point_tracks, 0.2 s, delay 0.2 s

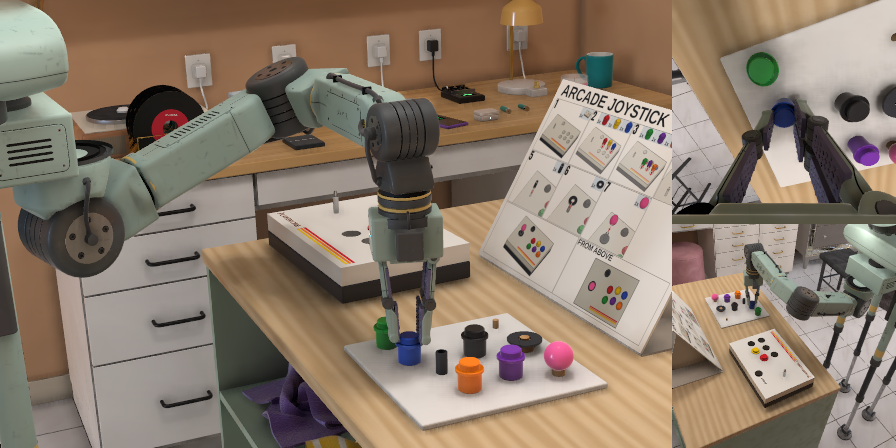R 89 124 1372, 5 95 31, 100 -6 4, 23. Base. Camera 602, -5 -95 -31
0: (404.6, 231.5, 1.335)
1: (390.1, 325.5, 1.371)
2: (424.8, 323.2, 1.373)
base: (0.000, 0.000, 0.000)

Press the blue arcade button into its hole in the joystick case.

0: (403.8, 189.5, 1.326)
1: (398.5, 284.7, 1.362)
2: (415.1, 283.6, 1.363)
